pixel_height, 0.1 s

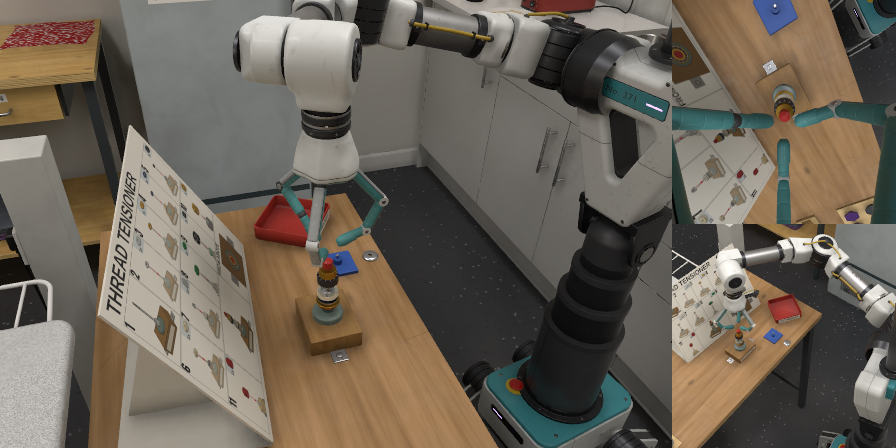R -8 499 610, 0 100 0, 75 0 -67, 27, tips 0 -19 167, 17 10 167, -17 10 167. Camera 640, 1 58 81, 100 -1 0

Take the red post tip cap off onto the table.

R326269121500500500501t500500500i500500500m500500500
